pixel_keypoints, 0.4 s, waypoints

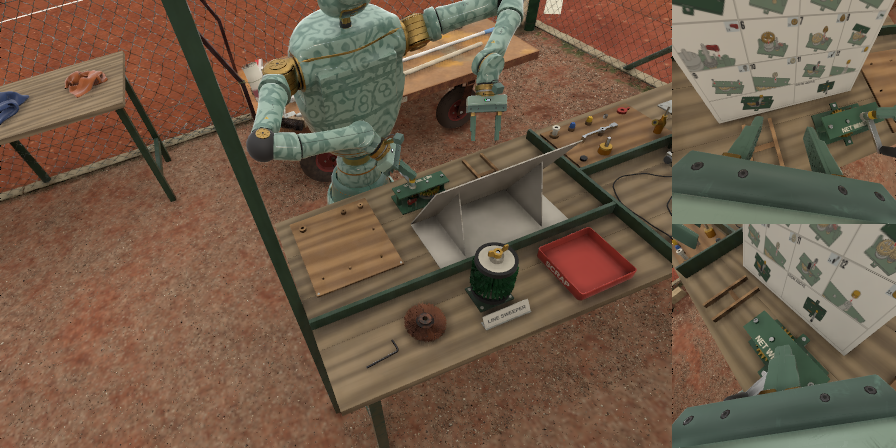R 236 -154 1349, 78 51 37, -18 74 -65, 0. L 455 -266 1319, 2 98 19, -98 -1 19, 57. Base. Camera 1025, -15 -66 -73

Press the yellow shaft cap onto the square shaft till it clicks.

R546399509574429509574435510 L648308500634369500660368500 B500500500
